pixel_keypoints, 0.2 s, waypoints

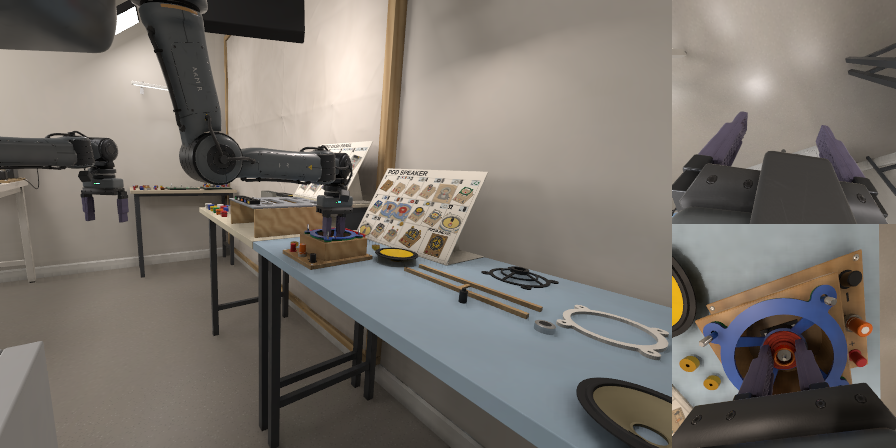R -8 40 897, -5 98 18, -89 4 -45, 31. L -720 -20 958, -4 98 18, 100 4 0, 94. Camera 1055, 4 -98 -18

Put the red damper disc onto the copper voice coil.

R498459500505518502487520498 L268431501
